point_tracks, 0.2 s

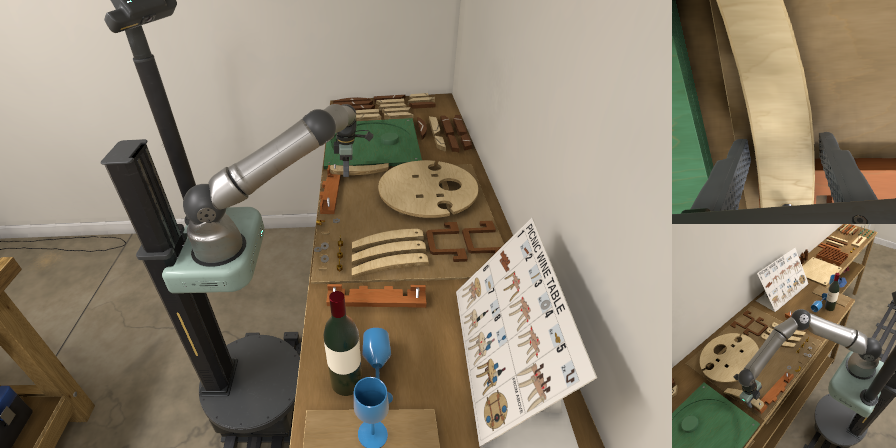R 39 -211 1700, 2 78 62, -1 62 -78, 52. Base. Camera 929, -8 -78 -62
0: (344.9, 140.5, 1.625)
1: (345.2, 163.6, 1.728)
2: (345.2, 173.4, 1.672)
base: (0.000, 0.000, 0.000)

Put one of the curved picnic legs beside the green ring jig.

0: (344.9, 140.5, 1.625)
1: (345.1, 163.5, 1.728)
2: (345.2, 173.4, 1.672)
